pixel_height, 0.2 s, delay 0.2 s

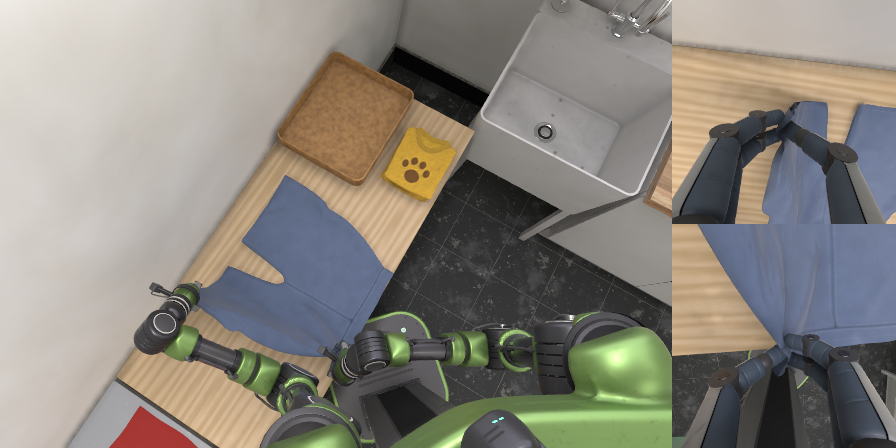R -2 1243 -75, -20 97 15, 50 -3 87, 0, tips 0 -5 142, 12 8 145, -12 9 144. L -395 1172 79, -19 97 11, 50 0 86, 0, tips 0 5 142, 12 -8 145, -12 -8 145. Base. Camera 1373, 0 97 24, 100 0 0

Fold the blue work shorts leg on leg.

R343343155501501505500t500520488i500482491m500484492 L198275242502498501500t500493497i500507497m500506498 B500500500
